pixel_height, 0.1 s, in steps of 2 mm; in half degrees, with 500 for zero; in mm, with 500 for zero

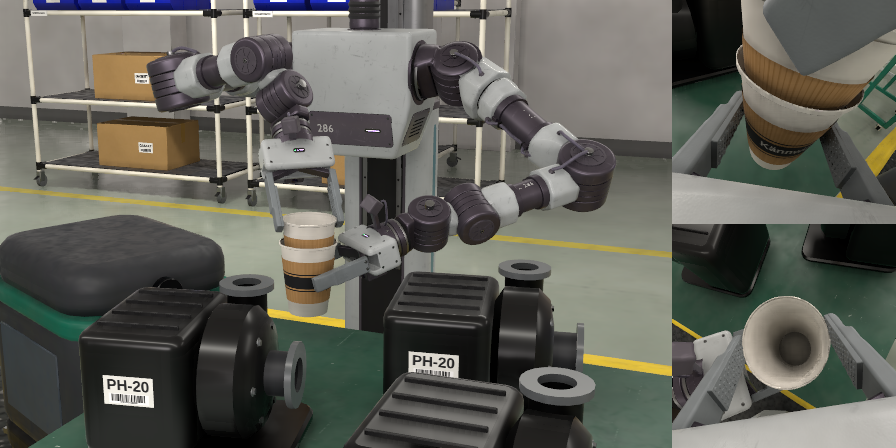R -42 333 1361, 19 76 -62, -96 0 -29, 83. L -47 420 1361, -87 26 -43, -44 0 90, 76. Camera 1153, 0 24 97, 100 0 0

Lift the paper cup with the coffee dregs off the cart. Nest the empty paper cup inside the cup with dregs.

R308226406500489500499 L306275367500500500499
